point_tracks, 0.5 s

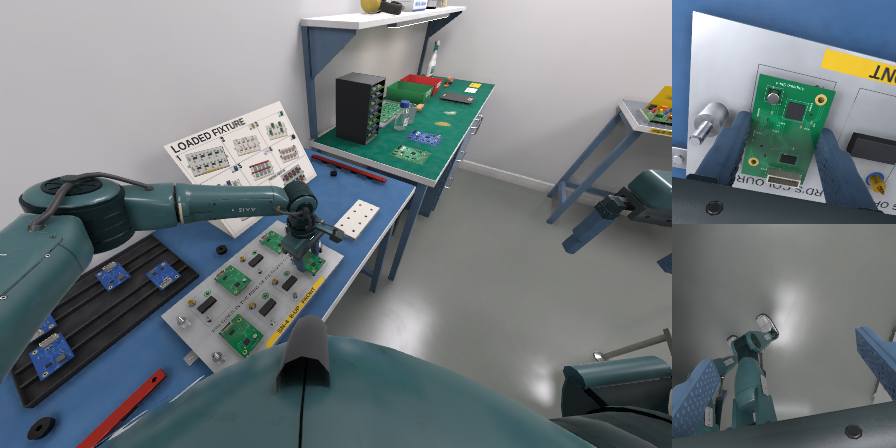R 420 43 330, 0 70 71, 96 21 -21, 110. L -76 96 605, 0 70 72, -56 60 -58, 51. Base. Camera 535, 0 -70 -72
0: (719.5, 185.4, 0.244)
1: (568.3, 242.4, 0.343)
2: (676.4, 263.0, 0.316)
10: (302.5, 228.3, 0.519)
11: (298.5, 267.8, 0.585)
12: (315.0, 249.7, 0.626)
base: (0.000, 0.000, 0.000)

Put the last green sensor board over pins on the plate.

0: (719.5, 185.2, 0.244)
1: (568.4, 242.4, 0.343)
2: (676.3, 263.0, 0.316)
10: (302.7, 229.4, 0.522)
11: (299.9, 267.2, 0.590)
12: (314.0, 251.6, 0.626)
